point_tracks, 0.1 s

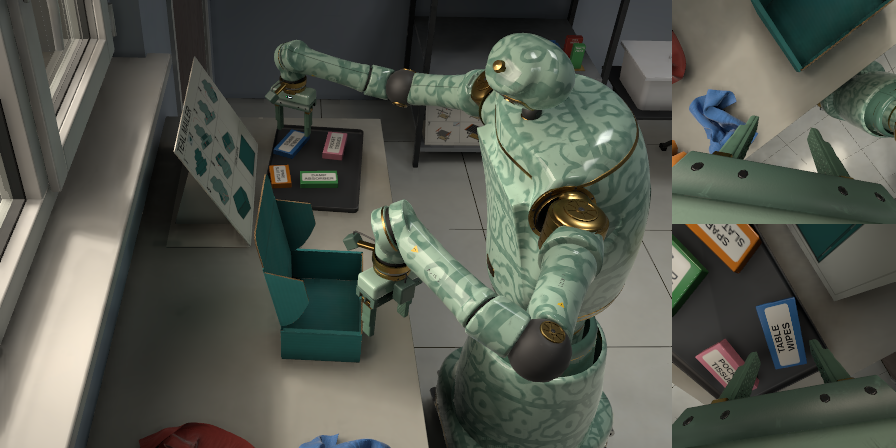R -112 -256 2151, -2 77 63, -91 -27 30, 69. L 88 166 1420, -4 77 63, 79 -37 50, 69. Base. Camera 1941, 4 -77 -63
0: (292.3, 87.2, 2.074)
1: (308.2, 130.8, 2.137)
2: (278.1, 122.9, 2.164)
10: (390.9, 267.3, 1.344)
11: (403.9, 307.0, 1.442)
12: (365.8, 328.4, 1.398)
base: (0.000, 0.000, 0.000)

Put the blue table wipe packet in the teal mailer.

0: (292.8, 96.6, 2.094)
1: (308.3, 139.5, 2.157)
2: (278.5, 131.5, 2.184)
10: (390.9, 267.3, 1.344)
11: (403.9, 307.1, 1.442)
12: (365.8, 328.4, 1.398)
